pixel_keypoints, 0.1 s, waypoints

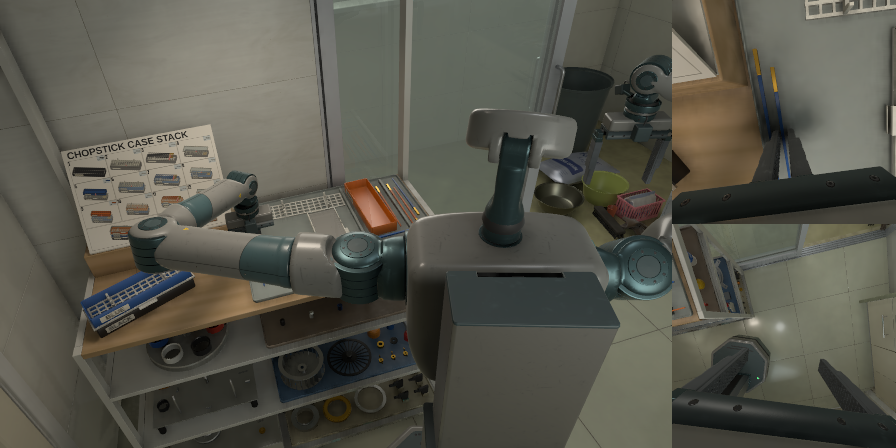R 694 -114 1164, 7 79 61, 99 0 -11, 128. L -236 98 1423, 7 78 62, 96 -22 17, 14. Base. Camera 951, -7 -79 -61

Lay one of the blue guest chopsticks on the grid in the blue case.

R793364500747430500809429500 L415501499425546498418548500 B500499499
